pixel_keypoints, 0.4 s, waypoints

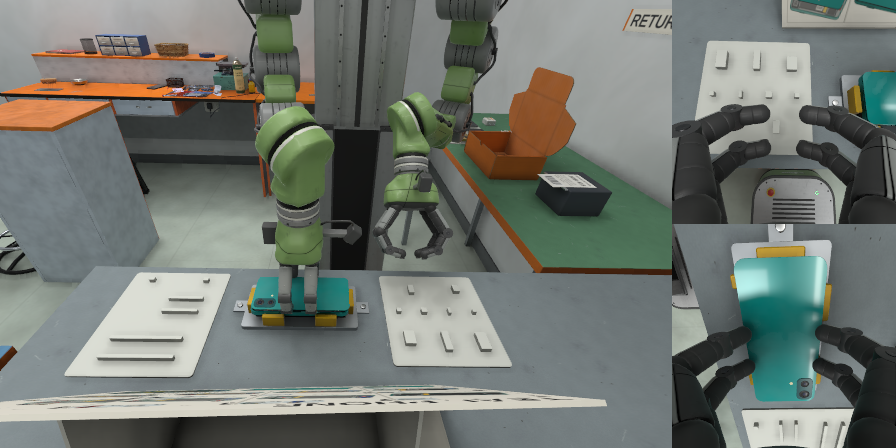R -57 111 534, -3 82 57, 0 57 -82, 57, tips 18 -37 140, 18 36 140, -18 37 140, -18 -38 140. L 131 63 558, -2 100 -6, -100 -2 -2, 24, tips 19 20 131, 18 -20 131, -18 -20 131, -18 20 131. Base. Camera 440, 3 -82 -57

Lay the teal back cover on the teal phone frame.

R463515502466580491464621514t500504499i500494499m500494499r500508499 L573451500563551500584552500t500500500i500500500m500500500r500500500 B500500500
